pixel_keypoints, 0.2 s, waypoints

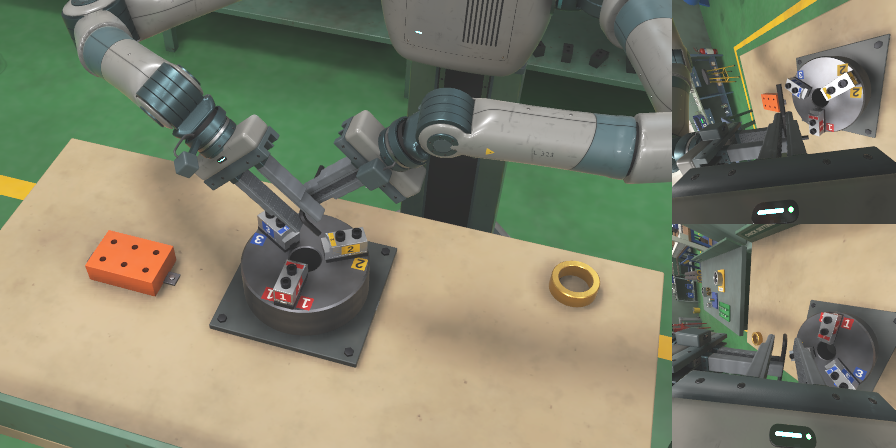R -46 -11 1227, 68 62 38, -67 32 67, 36. L -33 -46 1244, -67 32 67, 68 62 39, 8. Base. Camera 1137, -1 -67 -75

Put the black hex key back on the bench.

R403400496 L533407500482458499472445501 B500500500
